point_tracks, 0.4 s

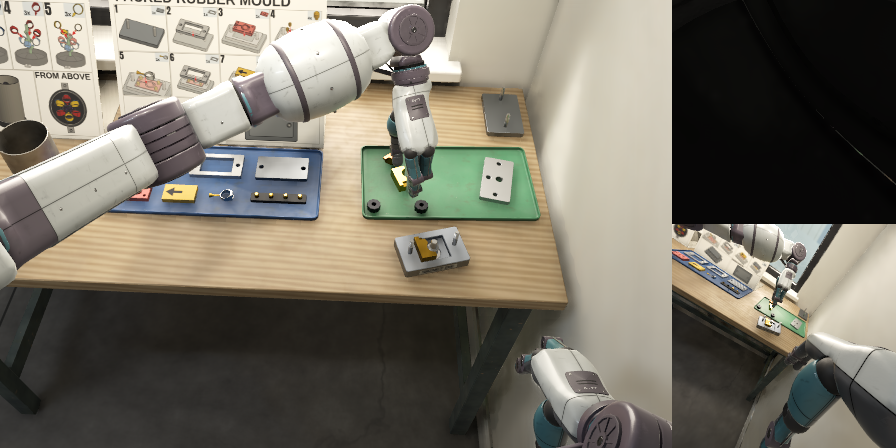R 247 241 750, -1 61 80, 10 -79 60, 119, tips 21 -14 152, 30 130 154, 6 130 155. L 129 -94 1120, 0 61 79, -30 -75 59, 37, tips 22 -18 153, 22 -98 155, 9 -54 93. Base. Camera 916, 1 -61 -79
0: (565.2, 378.8, 0.655)
1: (541.0, 476.6, 0.708)
2: (529.5, 365.4, 0.792)
3: (0.021, -0.014, 0.152)
4: (0.030, 0.130, 0.154)
5: (0.006, 0.130, 0.155)
10: (411.5, 123.9, 1.025)
11: (399.5, 161.6, 1.136)
12: (411.0, 183.3, 1.103)
13: (0.022, -0.018, 0.153)
14: (0.022, -0.098, 0.155)
15: (0.009, -0.054, 0.093)
base: (0.000, 0.000, 0.000)

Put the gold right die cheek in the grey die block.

0: (565.2, 378.8, 0.654)
1: (540.9, 476.7, 0.708)
2: (529.4, 365.5, 0.792)
10: (405.8, 113.2, 1.064)
11: (393.3, 150.3, 1.175)
12: (404.5, 171.2, 1.143)
14: (0.022, -0.097, 0.155)
